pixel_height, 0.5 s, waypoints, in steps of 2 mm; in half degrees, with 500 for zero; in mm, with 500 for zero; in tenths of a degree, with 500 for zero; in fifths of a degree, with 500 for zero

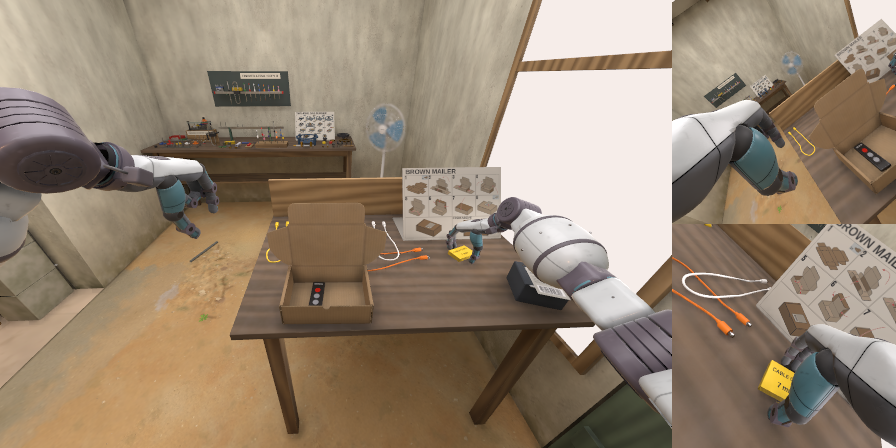R 481 572 733, -1 100 0, -40 0 92, 75, tips 21 10 153, 30 105 154, 6 106 154. L -274 247 431, 4 97 25, -16 25 -95, 31, tips 21 -23 153, 21 -93 155, 9 -54 93. Base. Head 0 31. Camera 1412, 0 52 85, 100 0 0

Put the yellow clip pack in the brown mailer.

R461251420500500500482t500509500i500489500m500491500 L202216582500500500499t500500500i500500500m500500500 B500500500
